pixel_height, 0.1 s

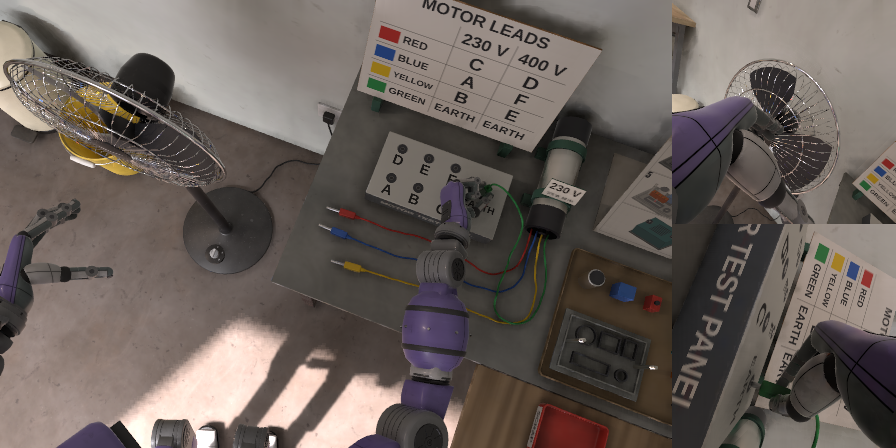R 308 1044 326, 83 35 43, -45 -2 89, 4, tips 15 32 125, 16 56 126, 6 45 63, -10 44 56. L -360 782 166, 75 49 44, 52 -4 -85, 96, tips 15 12 123, 21 -106 124, 4 -106 125, -13 -107 122. Base. Camera 1132, 1 97 24, 100 -1 0

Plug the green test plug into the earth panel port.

R481191075500500500496t504525491i505476489r500500500 L087238350 B500500500
